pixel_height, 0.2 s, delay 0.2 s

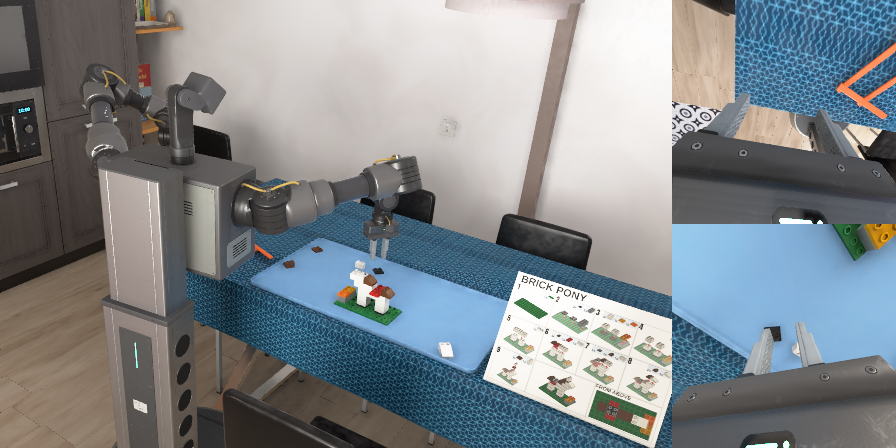R 203 930 1829, -1 100 -1, -91 -1 -41, 30. L -527 838 2053, 0 100 0, 83 0 -55, 85. Base. Camera 1025, 3 41 91, 100 -7 0

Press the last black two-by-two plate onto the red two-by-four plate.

R378259053501516499500 L172191188500500500500 B500500500
